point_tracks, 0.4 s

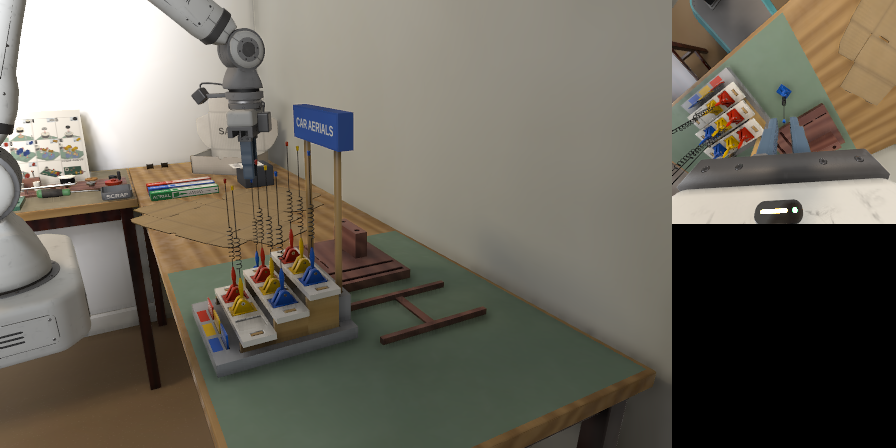R -168 -104 922, 2 95 33, 6 -33 94, 17. Base. Camera 431, -1 -95 -33
0: (244.7, 107.6, 0.883)
1: (247.4, 172.3, 0.905)
2: (251.7, 168.2, 0.939)
base: (0.000, 0.000, 0.000)

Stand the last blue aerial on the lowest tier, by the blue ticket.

0: (245.6, 117.7, 0.888)
1: (248.3, 181.8, 0.910)
2: (252.5, 177.3, 0.945)
